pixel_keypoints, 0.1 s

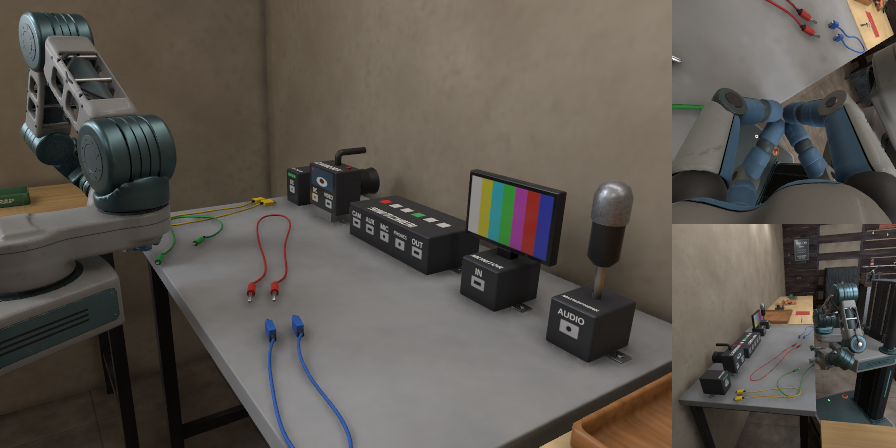R -361 31 1008, 70 63 -34, -57 20 -80, 8, tips 0 -15 154, 11 0 153, 0 12 154, -11 0 153. Base. Camera 391, 0 -95 -31

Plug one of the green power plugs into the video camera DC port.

R277465500319520502304526498t500498503i504500504m500503504r496500504 B500500500
